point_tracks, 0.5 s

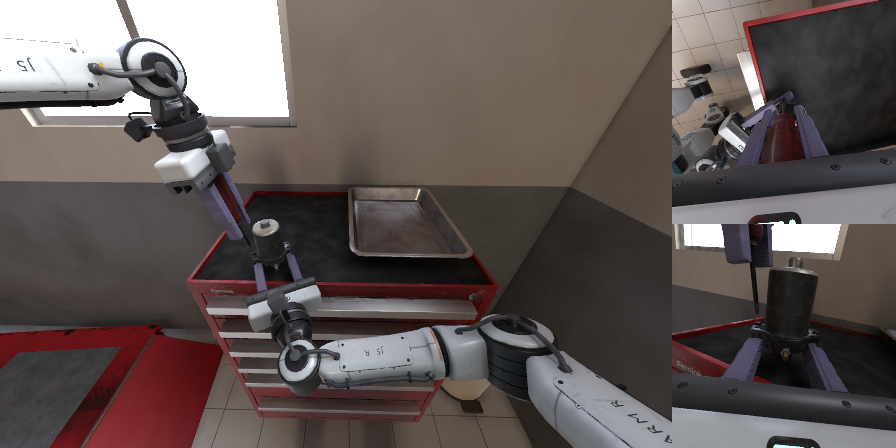R -150 71 529, -38 -56 74, 92 -22 31, 55. L -193 4 445, 14 76 64, 6 -65 76, 32. Camera 388, 0 -83 -56
0: (282.1, 293.1, 0.440)
1: (255.1, 257.3, 0.517)
2: (287.3, 248.9, 0.540)
10: (207.0, 170.7, 0.369)
11: (242.6, 217.0, 0.465)
12: (232.5, 234.2, 0.426)

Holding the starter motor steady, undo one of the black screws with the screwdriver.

0: (280.5, 304.4, 0.433)
1: (254.5, 261.8, 0.503)
2: (283.0, 253.0, 0.520)
10: (194.5, 187.7, 0.333)
11: (234.6, 233.2, 0.428)
12: (230.4, 242.1, 0.414)
